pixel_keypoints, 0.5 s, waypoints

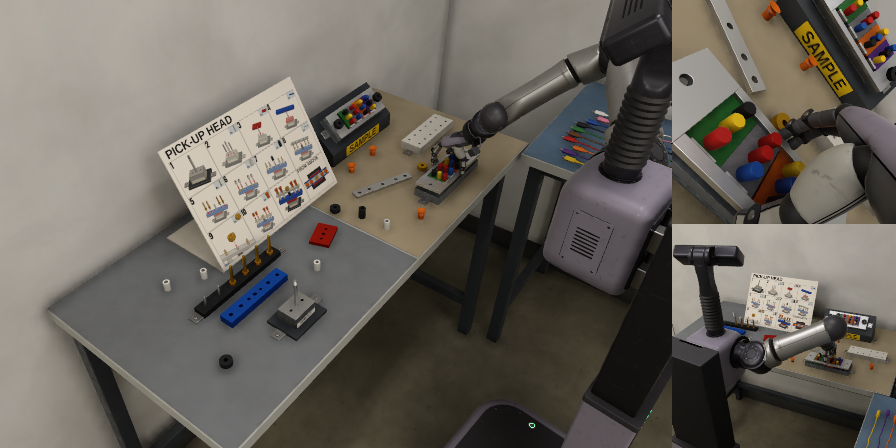R 296 -152 1616, 2 75 66, -79 -39 47, 66, tips 13 0 104, 20 79 105, 6 79 106, -8 37 47. Base. Camera 1833, 0 -76 -65

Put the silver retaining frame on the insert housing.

R616360504622425507599410502t500525499i500486501m500489500r500500500 B500500500
